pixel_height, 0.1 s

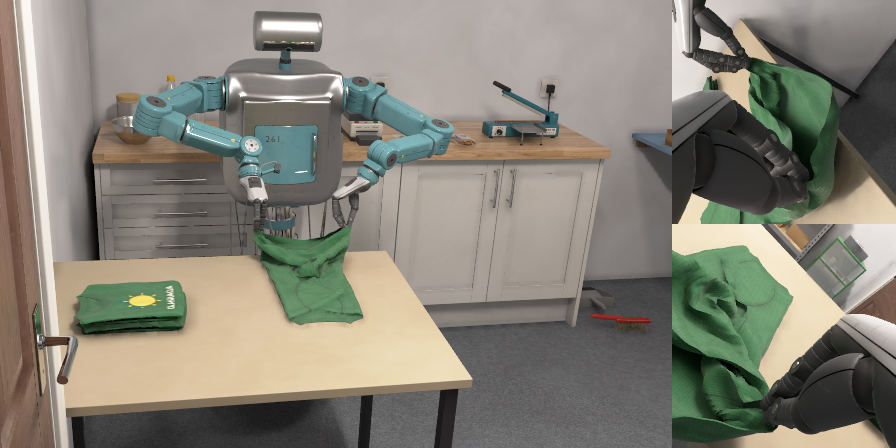R -175 766 2003, 3 99 -13, 23 -14 -96, 0, tips 12 42 125, 20 46 124, 5 51 126. L 64 765 2044, 5 96 -26, 98 0 19, 0, tips 14 -39 125, 23 -48 125, 6 -48 126. Base. Camera 856, 2 35 94, 100 -5 0

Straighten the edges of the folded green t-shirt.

R258221104497510503501t506524490i499488495m500492496 L345223094499499499501t503476490i496515493m499508496
